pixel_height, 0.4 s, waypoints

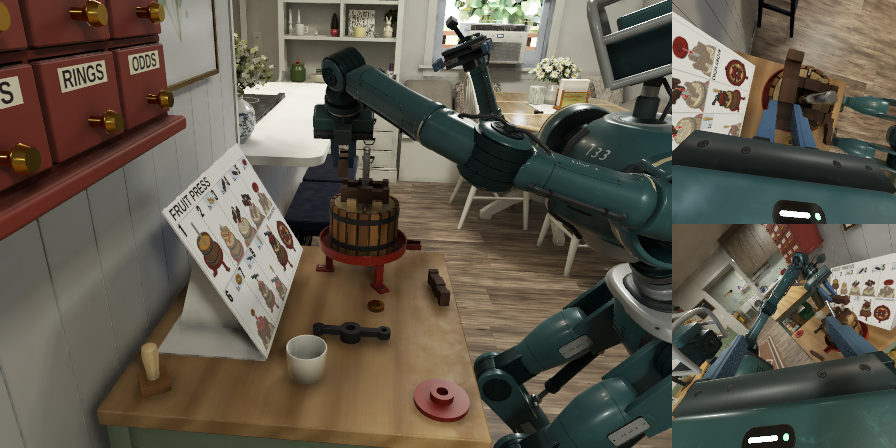R 301 104 1268, -38 7 -92, -83 41 37, 110. L 21 282 977, 3 89 45, 100 0 -5, 19. Base. Camera 550, 1 40 92, 100 -2 0

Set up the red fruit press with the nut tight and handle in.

R459057446 L351166255501501500481 B500500500
